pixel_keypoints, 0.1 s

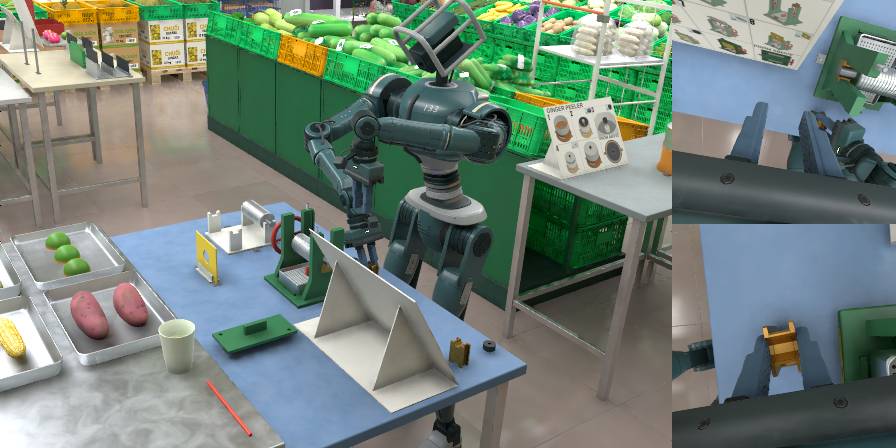R 100 127 2132, 24 97 6, -77 23 -60, 25. L 65 -46 1856, -3 92 39, -55 -34 76, 31. Base. Camera 1861, 3 -92 -40

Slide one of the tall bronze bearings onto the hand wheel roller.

R524501499536560495531562502 L527403500519466500531476500 B500500500
